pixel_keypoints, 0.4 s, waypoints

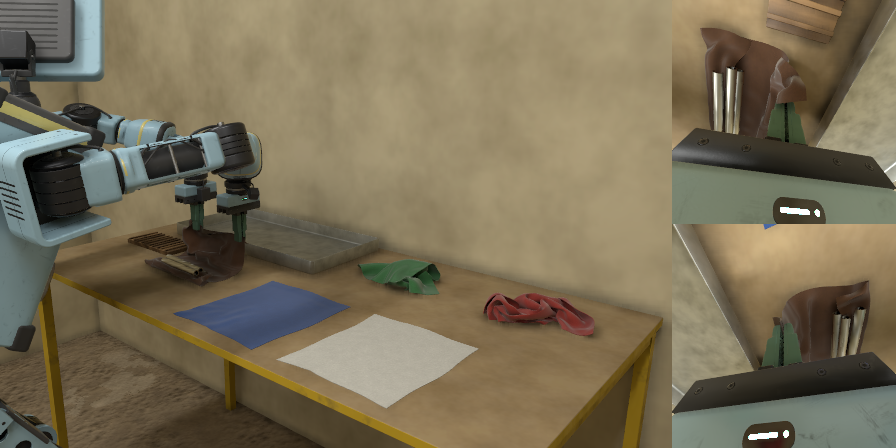R -256 34 1693, 0 97 26, -65 20 -73, 3. L -390 4 1794, 0 97 25, 65 -19 74, 2. Base. Camera 1366, 1 -97 -26

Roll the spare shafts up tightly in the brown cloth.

R394439484401504486392507483 L353425487356487486353489489
